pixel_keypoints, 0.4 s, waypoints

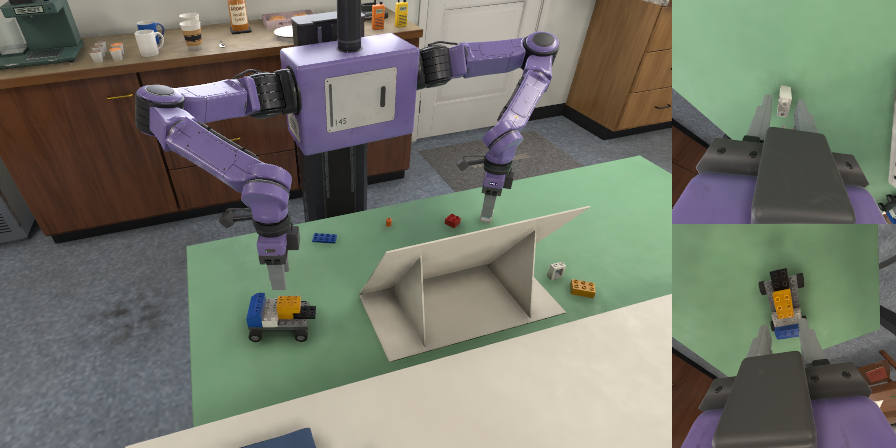R -112 103 905, 4 79 61, -2 62 -79, 41. L 421 -46 1241, 4 79 61, -36 58 -73, 34. Base. Camera 787, -3 -79 -62

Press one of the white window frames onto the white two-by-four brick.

R437505500 L657422504649485503651469503 B500500500
